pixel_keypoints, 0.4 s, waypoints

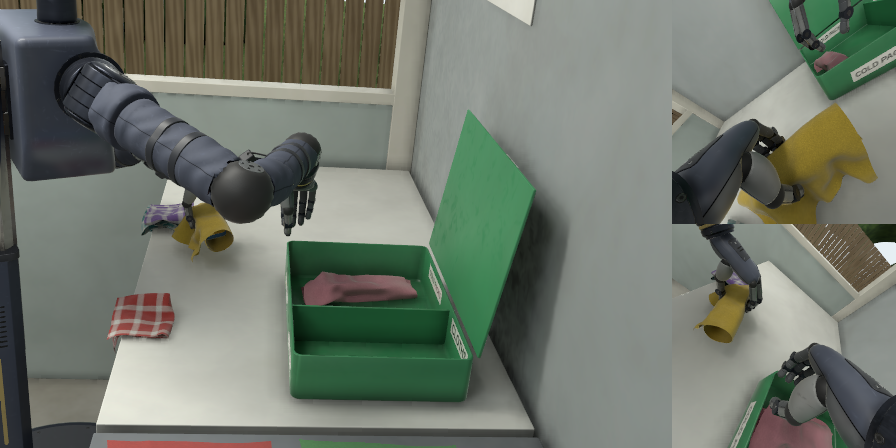R -100 2 1706, -8 92 39, -6 -40 92, 31, tips 15 24 124, 21 70 125, 4 69 125, -13 71 122, -27 72 109. L -285 -10 1863, 8 89 44, -95 20 -22, 49, tips 17 -8 124, 21 -73 125, 4 -72 125, -13 -70 122, -28 -68 109. Base. Camera 832, 8 -92 -39

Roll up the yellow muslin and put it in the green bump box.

R454418500451506502451493498t500501500i500499500m500500500r500500500l500500500 L383386515381462515404457508t500475497i500513497m500508498r501504499l500501500 B500500500
